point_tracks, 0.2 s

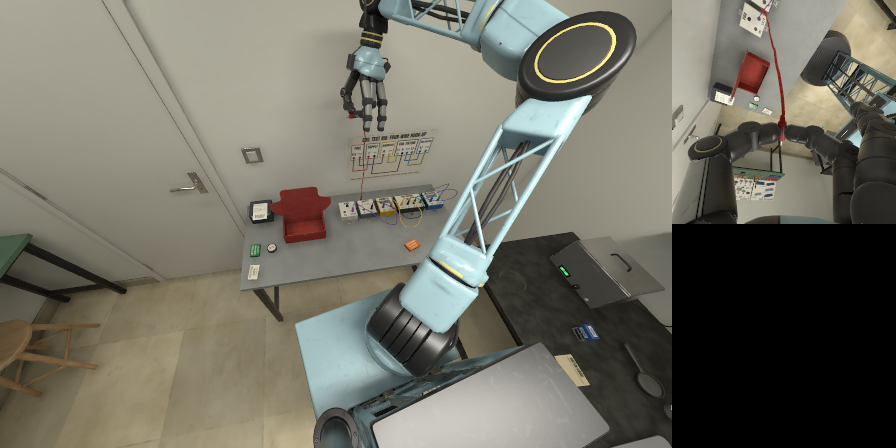R 61 -352 724, -18 77 61, 58 59 -57, 4, tips 0 -16 159, 30 94 176, 0 10 161, -30 94 176. Camera 1025, 0 -60 -80
0: (363.5, 69.8, 0.650)
1: (351.5, 112.8, 0.730)
2: (356.1, 115.1, 0.717)
3: (0.000, -0.016, 0.159)
4: (0.030, 0.094, 0.176)
5: (0.000, 0.010, 0.161)
6: (-0.030, 0.094, 0.176)

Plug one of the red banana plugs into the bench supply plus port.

0: (359.8, 78.0, 0.632)
1: (348.1, 121.4, 0.711)
2: (352.0, 123.5, 0.699)
3: (0.000, -0.001, 0.148)
5: (0.000, -0.013, 0.145)
